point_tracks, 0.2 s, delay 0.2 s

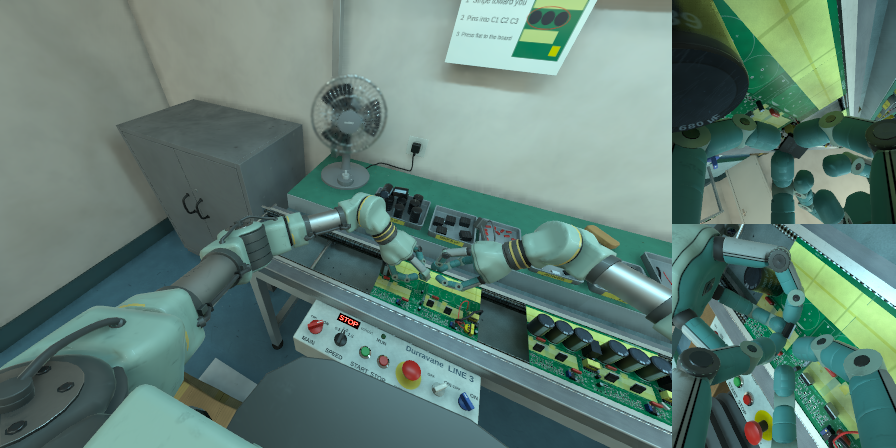R 258 116 627, -67 32 67, 64 70 30, 17, tips 0 -17 146, 14 8 147, -14 8 147. L 223 137 669, 64 71 30, 46 -67 58, 14, tips 0 17 133, 10 -6 133, -13 -9 133. Base. Head 22 42. Camera 670, 3 -73 -68
0: (492.1, 258.7, 0.547)
1: (435.6, 264.9, 0.622)
2: (443.3, 274.6, 0.633)
3: (0.000, -0.017, 0.146)
4: (0.014, 0.008, 0.147)
5: (-0.014, 0.008, 0.147)
10: (393.6, 243.9, 0.633)
11: (421.3, 270.0, 0.679)
12: (417.8, 280.1, 0.659)
13: (0.000, 0.017, 0.133)
14: (0.010, -0.006, 0.133)
15: (-0.013, -0.009, 0.133)
base: (0.000, 0.000, 0.000)
head: (0.385, 0.734)

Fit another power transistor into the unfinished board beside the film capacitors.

0: (479.3, 261.1, 0.572)
1: (426.4, 266.6, 0.647)
2: (434.0, 275.8, 0.658)
3: (0.000, -0.017, 0.147)
5: (-0.014, 0.009, 0.147)
10: (393.7, 243.8, 0.632)
11: (420.6, 272.0, 0.674)
12: (418.6, 277.9, 0.663)
13: (0.000, 0.012, 0.130)
14: (0.008, -0.006, 0.131)
15: (-0.006, -0.001, 0.127)
head: (0.384, 0.734)
